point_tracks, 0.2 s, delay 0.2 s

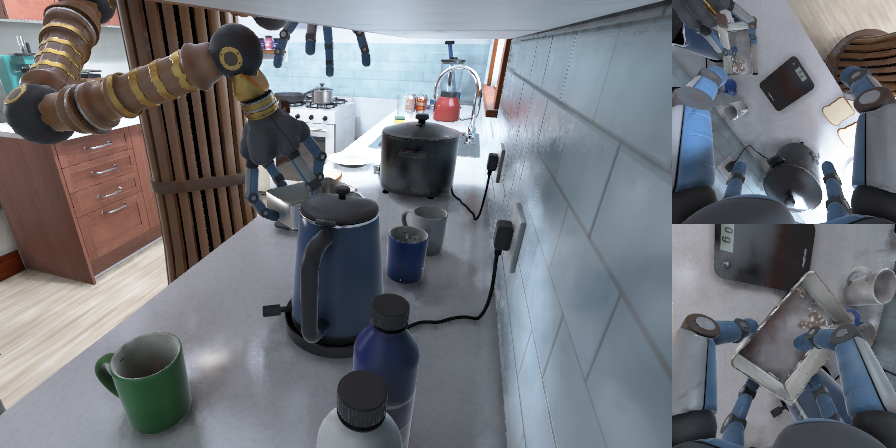R -75 -57 763, 29 76 58, 59 34 -74, 105, tips 0 -62 178, 32 0 171, 1 63 179, -62 0 179. L -36 -400 925, -2 98 17, -98 -5 17, 195, tips 0 110 179, 110 0 179, 0 -110 179, -110 0 179. Camera 434, 1 -90 -43
0: (274.8, 142.0, 0.693)
1: (282.5, 186.4, 0.809)
2: (314.5, 204.1, 0.717)
3: (0.000, -0.062, 0.178)
4: (0.032, 0.000, 0.171)
5: (0.001, 0.063, 0.179)
6: (-0.062, 0.000, 0.179)
10: (321.1, 6.1, 0.904)
11: (278.0, 60.1, 0.943)
12: (364.2, 58.4, 0.907)
13: (0.000, 0.110, 0.179)
14: (0.110, 0.000, 0.179)
15: (0.000, -0.110, 0.179)
16: (-0.110, 0.000, 0.179)

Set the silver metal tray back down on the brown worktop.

0: (250.1, 156.5, 0.666)
1: (253.4, 201.4, 0.775)
2: (292.5, 215.0, 0.713)
3: (0.001, -0.039, 0.172)
5: (-0.007, 0.027, 0.168)
6: (-0.034, 0.001, 0.172)
10: (321.0, 6.1, 0.904)
11: (277.9, 60.1, 0.943)
12: (364.1, 58.4, 0.907)
